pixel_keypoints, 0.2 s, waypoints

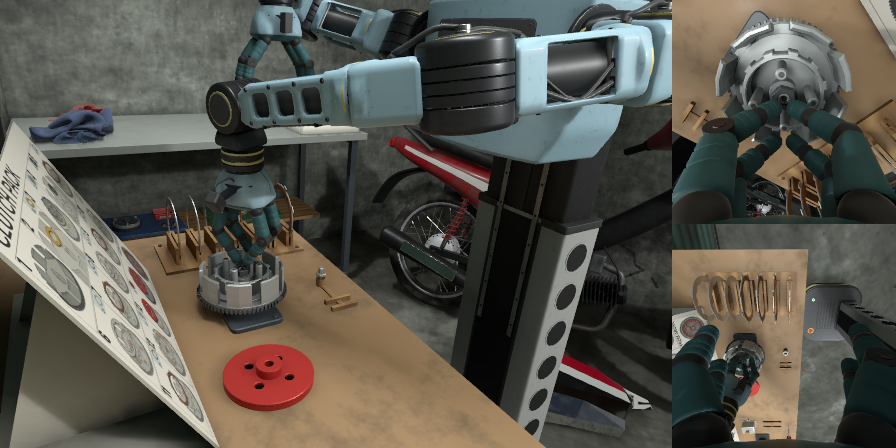R -109 -246 845, -5 93 37, 87 -14 48, 112, tips 19 -66 131, 19 66 131, -19 66 131, -19 -66 131. L -135 40 722, -3 90 44, -95 -17 27, 3, tips 19 10 131, 19 -10 131, -19 -9 131, -19 10 131. Base. Camera 391, 6 -93 -37

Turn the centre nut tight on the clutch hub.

R439187501404295500472295499t500500500i500500500m500500500r500500500 L400428496390541475405534511t500500500i500500500m500499499r500500500 B500500500
